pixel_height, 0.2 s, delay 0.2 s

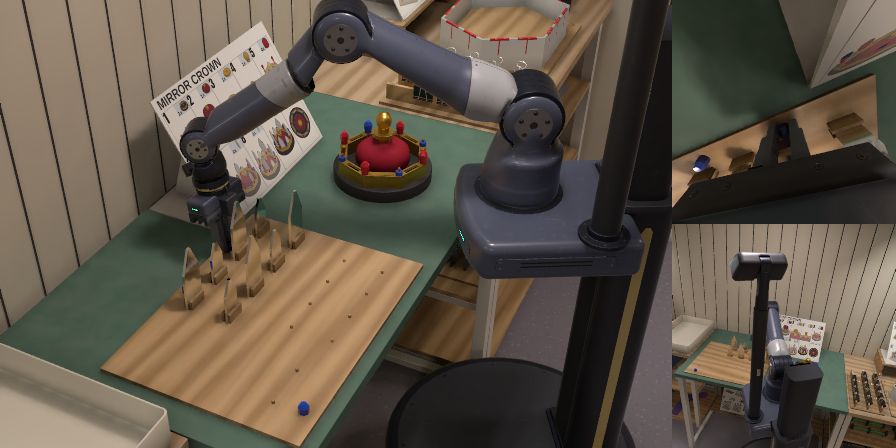R -219 1094 1455, 14 99 -8, 57 -1 82, 17. Base. Camera 1119, 0 59 81, 100 1 0

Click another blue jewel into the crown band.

R224224068500500500483 B500500500
